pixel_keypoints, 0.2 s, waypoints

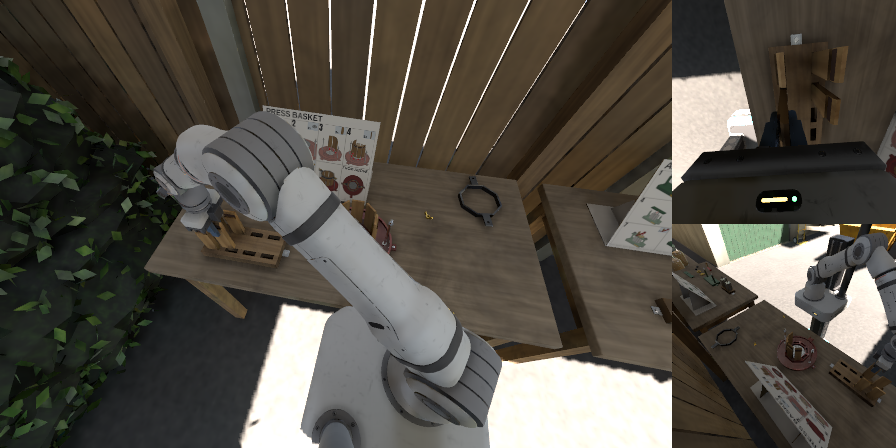R -346 17 740, -1 55 83, 18 -82 55, 13. Base. Camera 784, 0 -55 -83

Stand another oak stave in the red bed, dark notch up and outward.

R366453442383500454385491446
